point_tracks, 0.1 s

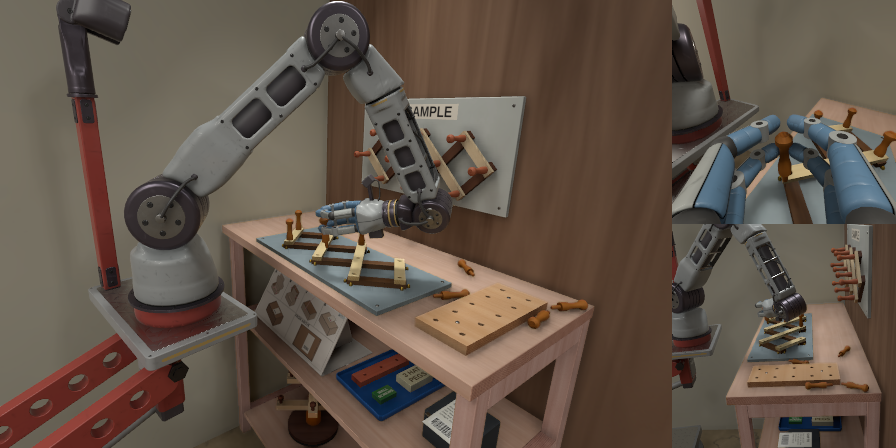R -25 -12 902, -91 7 42, 38 -32 87, 7, tips 19 -11 147, 18 11 147, -18 12 147, -18 -13 147. Base. Camera 371, 2 -96 -28
0: (372.5, 214.1, 0.852)
1: (322.1, 219.8, 0.891)
2: (326.6, 216.3, 0.914)
3: (0.019, -0.011, 0.147)
4: (0.018, 0.011, 0.147)
5: (-0.018, 0.012, 0.147)
6: (-0.018, -0.013, 0.147)
base: (0.000, 0.000, 0.000)

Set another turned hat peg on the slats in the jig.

0: (367.5, 220.2, 0.874)
1: (317.8, 219.0, 0.910)
2: (322.6, 216.4, 0.933)
3: (0.019, -0.011, 0.146)
5: (-0.018, 0.008, 0.145)
6: (-0.018, -0.007, 0.145)
